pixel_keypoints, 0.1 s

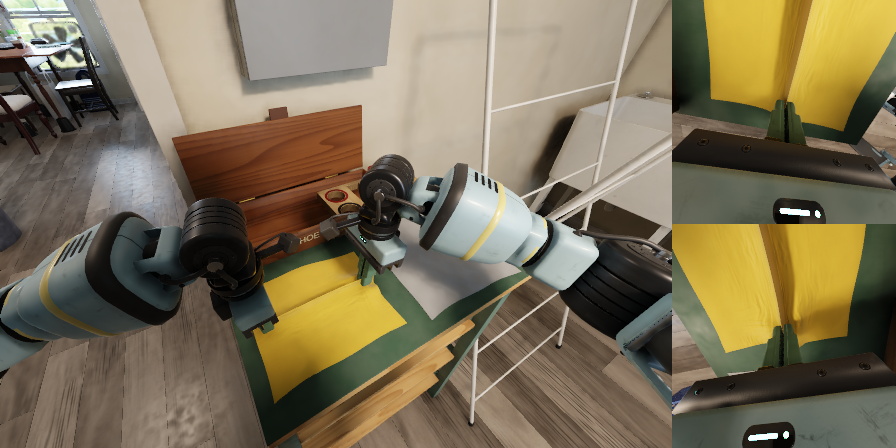R 56 104 518, -10 79 60, -49 -57 66, 3. L -119 167 445, 9 73 68, 49 56 -66, 2. Base. Head -4 40. Camera 442, 0 -76 -65

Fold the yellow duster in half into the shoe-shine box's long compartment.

R541487457533571458524556467 L401564448428639460425626454 B500500500
